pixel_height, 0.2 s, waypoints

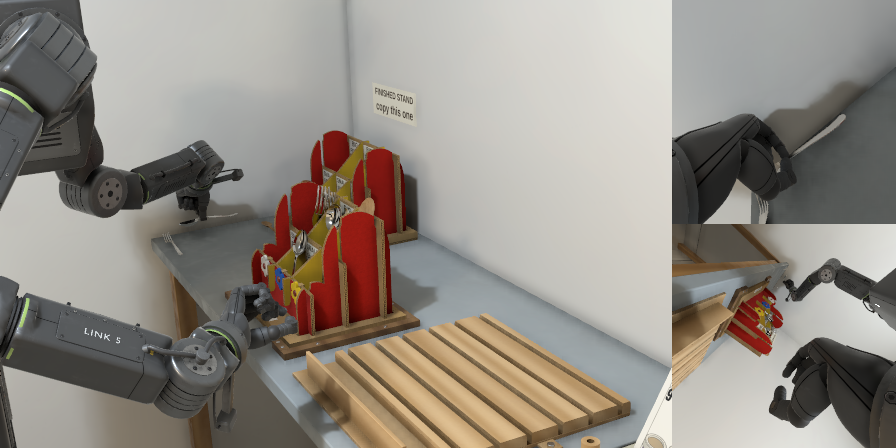R -85 463 1070, 88 1 47, -47 -12 88, 6, tips 14 26 90, 15 53 92, 5 36 62, -9 34 55, -18 33 50. L -343 598 1942, -6 99 13, 42 14 -90, 0, tips 14 -31 90, 16 -43 92, 5 -37 54, -9 -36 48, -18 -34 44. Base. Camera 612, -2 31 95, 100 6 0

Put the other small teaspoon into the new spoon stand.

R291313149500500500501t500500500i500499500m500500500r500500500l500500500 L201217019501509505500t501496498i501503498m500500500r500500500l500500500 B500500500
